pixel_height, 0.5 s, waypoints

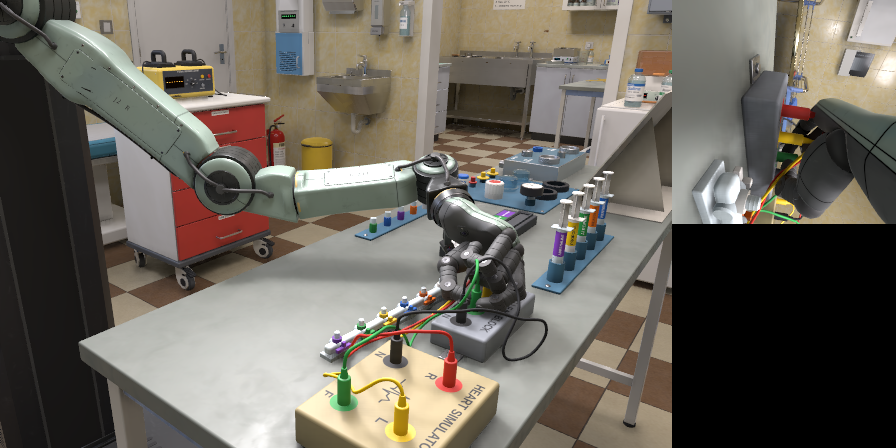R 175 333 630, -43 48 -77, 81 -17 -56, 0, tips 19 47 125, 25 70 131, 8 54 76, -14 51 68. Base. Camera 375, 0 33 94, 100 -1 0

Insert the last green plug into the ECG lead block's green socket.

R470304045499500504500t507521488i505476482m500500500r500500500 B500500500
